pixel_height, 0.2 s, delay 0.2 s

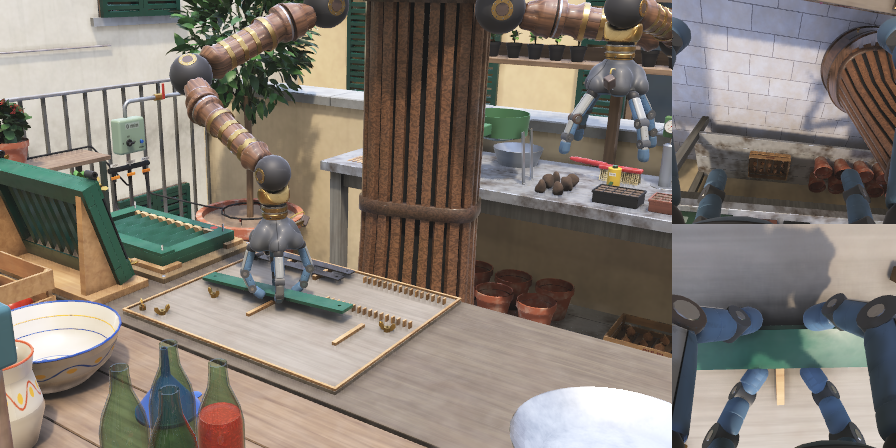R -130 690 1622, 3 100 -3, 16 -3 -99, 60, tips 0 -40 178, 40 -3 177, -2 39 178, -40 3 178. L 593 325 1583, 0 100 0, -95 0 -31, 195, tips 0 110 179, 110 0 179, 0 -110 179, -110 0 179. Base. Camera 728, 0 31 95, 100 -1 0

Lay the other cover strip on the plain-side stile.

R266263086501500500485t500510496i487507496m504486495r514492495 L608142404 B500500500
